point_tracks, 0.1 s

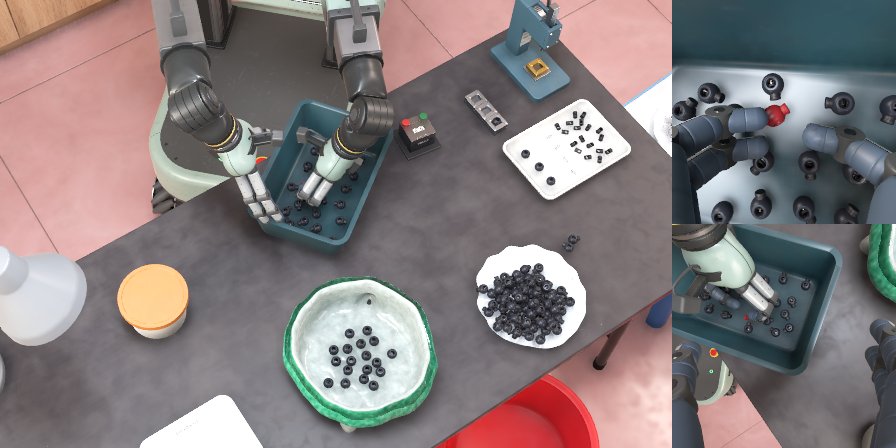R -107 -79 1776, 41 37 83, 1 91 -41, 126, tips 0 -75 146, 12 74 147, -12 74 147. L -47 -69 1971, -43 44 79, 32 -74 59, 23, tips 0 22 129, 12 -19 130, -12 -18 130. Camera 2423, 1 -49 -87
0: (234.4, 143.3, 1.676)
1: (270.9, 135.9, 1.806)
2: (269.2, 215.3, 1.746)
3: (0.000, -0.075, 0.146)
4: (0.012, 0.074, 0.147)
5: (-0.012, 0.074, 0.147)
10: (337.9, 152.7, 1.877)
11: (313.4, 176.5, 1.984)
12: (305.4, 193.5, 1.958)
13: (0.000, 0.022, 0.129)
14: (0.012, -0.019, 0.130)
15: (-0.012, -0.018, 0.130)

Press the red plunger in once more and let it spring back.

10: (337.9, 152.7, 1.877)
11: (314.0, 175.3, 1.986)
12: (304.8, 194.8, 1.957)
13: (0.000, 0.024, 0.130)
14: (0.012, -0.022, 0.130)
15: (-0.012, -0.022, 0.130)
